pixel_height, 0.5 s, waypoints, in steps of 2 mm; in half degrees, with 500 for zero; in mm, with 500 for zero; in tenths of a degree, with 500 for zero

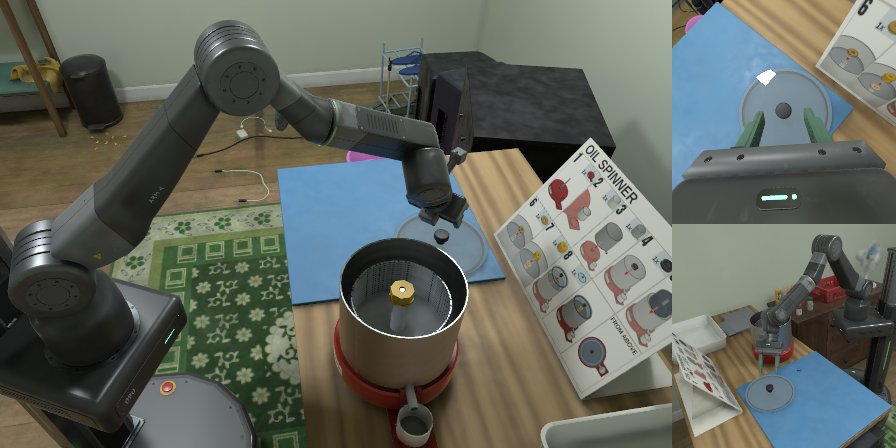R 226 737 782, 32 84 44, 81 1 -59, 56. Base. Camera 1688, 0 70 72, 100 1 0

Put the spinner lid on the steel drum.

R444218462506500495500 B500500500
